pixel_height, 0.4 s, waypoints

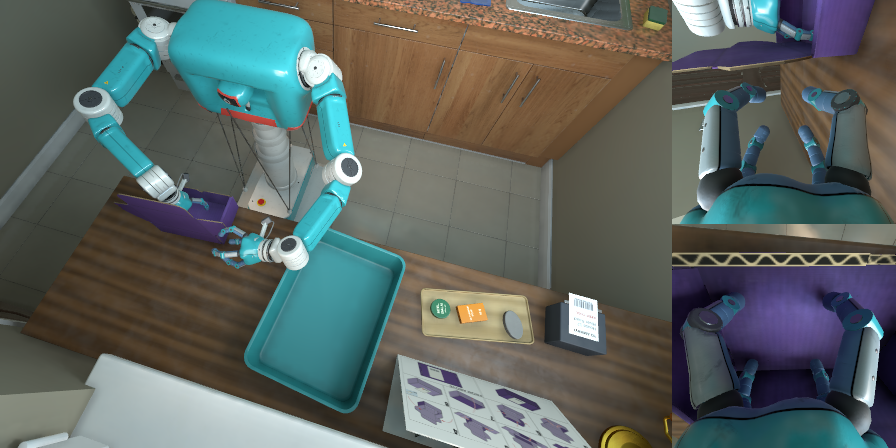R -480 975 471, 3 100 -1, 54 -2 -84, 104, tips 0 -59 123, 58 0 123, 0 58 123, -58 0 123. L -305 851 319, -94 29 19, 35 69 64, 56, tips 0 35 123, 34 0 123, 0 -34 123, -35 0 123. Base. Camera 991, 1 91 41, 100 -1 0

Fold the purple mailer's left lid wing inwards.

R191217000500500500501t500500500i500500500m500500500r500500501 L213245138501500499499i501500500m500500500r500500500 B500500500
